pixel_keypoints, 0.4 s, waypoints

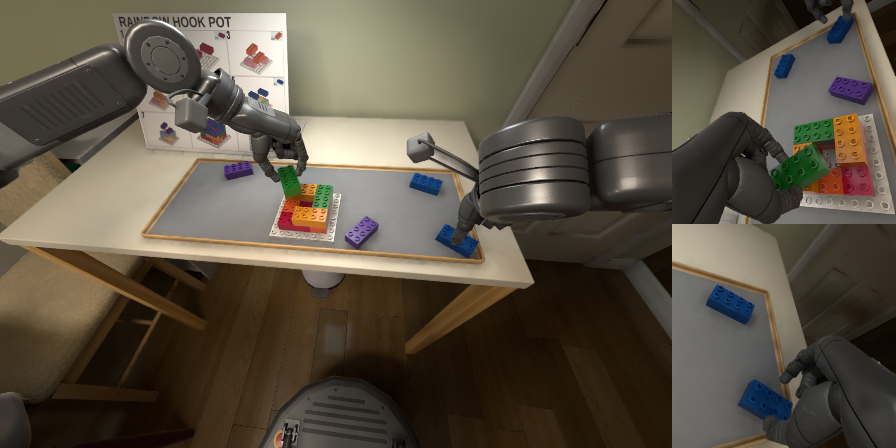R 221 7 399, 3 61 79, 65 -61 45, 24, tips 15 20 124, 15 75 126, 7 43 74, -10 40 66, -21 39 59. L -93 -97 436, 2 61 80, -94 28 -18, 15, tips 15 -26 124, 15 -68 125, 7 -45 63, -11 -43 56, -22 -42 51. Base. Head 6 39. Camera 1200, -3 -61 -79

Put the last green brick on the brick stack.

R663424500619519497632492503t500501500i500500500m500500500r500501499l500500500 L432355471443445487453446468t501485496i502515496m500500500r500500500l501501500 B500500500 E500500
